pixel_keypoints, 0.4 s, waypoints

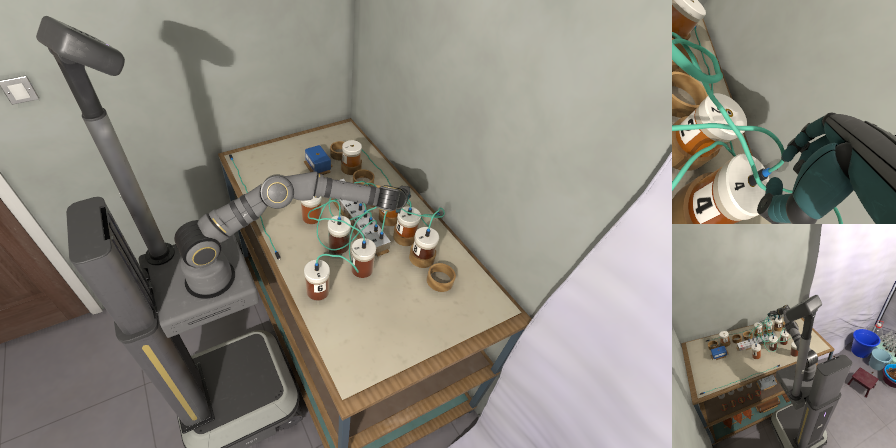R 224 -63 1415, 20 52 83, 48 -79 39, 12, tips 15 22 91, 15 56 92, 5 36 62. Base. Camera 1187, 0 -68 -73

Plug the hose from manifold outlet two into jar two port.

R563440502562480500567466503t500500500i500500500m500500500 B500500500
